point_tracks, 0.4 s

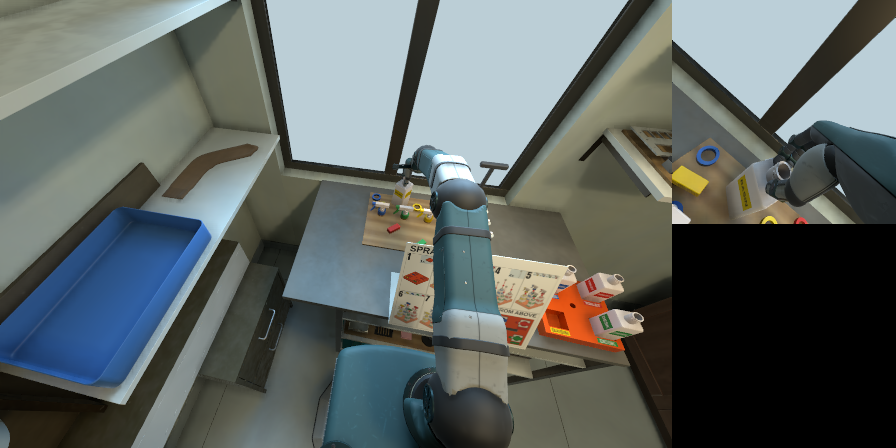R 289 -180 1035, -3 60 80, 19 -78 60, 20, tips 15 29 125, 24 64 125, 6 64 126. Base. Camera 855, 0 -61 -79
0: (412.8, 155.8, 0.940)
1: (404.5, 182.8, 1.023)
2: (404.8, 176.3, 1.047)
3: (0.015, 0.029, 0.125)
4: (0.024, 0.064, 0.125)
5: (0.006, 0.064, 0.126)
base: (0.000, 0.000, 0.000)

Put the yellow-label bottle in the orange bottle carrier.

0: (411.7, 155.8, 0.940)
1: (404.8, 183.6, 1.021)
2: (404.5, 175.7, 1.050)
3: (0.015, 0.025, 0.125)
4: (0.024, 0.069, 0.126)
5: (0.006, 0.068, 0.126)
